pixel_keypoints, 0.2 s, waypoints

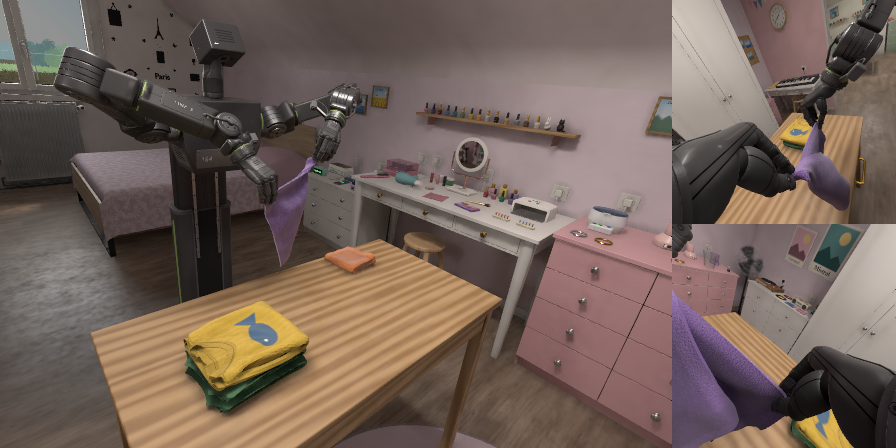R -169 -69 934, 12 83 54, 82 23 -53, 0, tips 10 29 105, 14 42 105, 3 42 108, -11 39 102, -24 40 92. L -61 -198 1045, -43 87 24, -7 -30 95, 1, tips 8 -29 105, 15 -42 105, 4 -43 107, -11 -38 102, -23 -40 92. Base. Camera 1387, 8 -92 -37

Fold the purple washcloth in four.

R422388509427452502434455496t505521492i503489496m501491495r500500500l500501500 L498350518479405504480406513t506478492i501511495m500507496r500500500l500499500 B500501500
